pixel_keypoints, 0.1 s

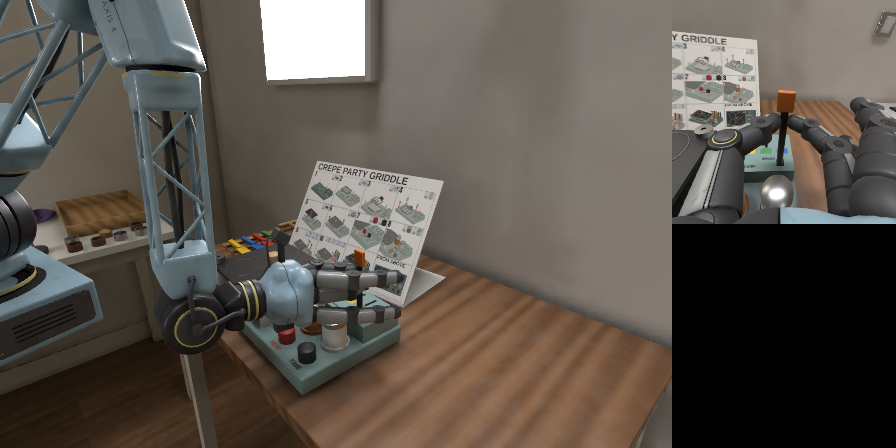R 32 88 680, 84 -13 52, 54 24 -81, 5, tips 0 -15 176, 30 95 176, 0 13 178, -30 95 176. Base. Camera 484, -3 -94 -34

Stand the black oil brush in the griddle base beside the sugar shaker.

R456599502514573498520580505t500511496i500501500m500483492r500501499 B500500500
